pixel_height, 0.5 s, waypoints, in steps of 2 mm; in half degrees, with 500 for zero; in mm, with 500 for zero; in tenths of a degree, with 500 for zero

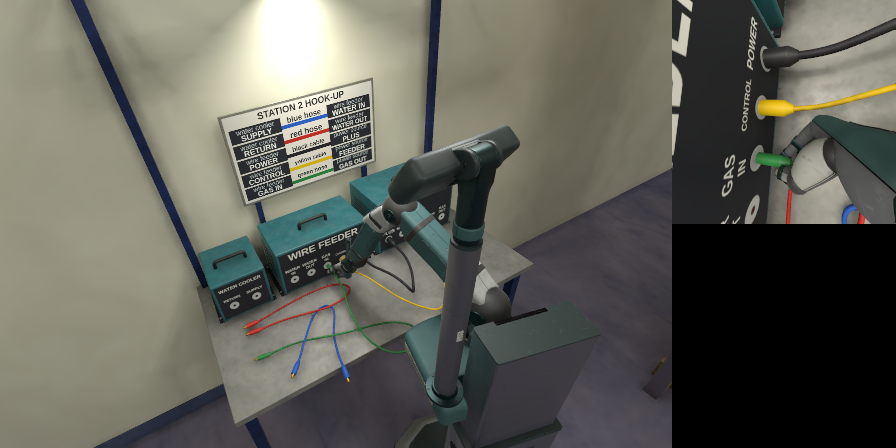R -130 1055 1094, -85 37 37, 47 86 22, 0, tips 11 43 120, 17 52 124, 7 45 61. Base. Camera 1977, -6 59 80, 100 10 0

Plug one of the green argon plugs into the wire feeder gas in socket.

R328268463503500501500t507520490i505476486m500500501 B500500500
